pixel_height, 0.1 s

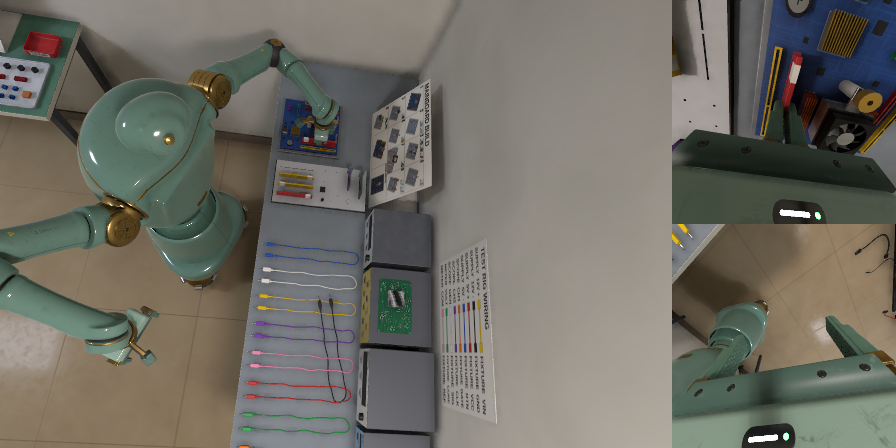R -347 1095 38, 0 100 0, -42 0 -91, 110. L 124 1321 773, 0 100 0, 7 0 100, 5. Base. Camera 1371, 13 94 31, 99 -14 0

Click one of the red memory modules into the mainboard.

R140335276500500500500 L318141043500500501495 B500500500
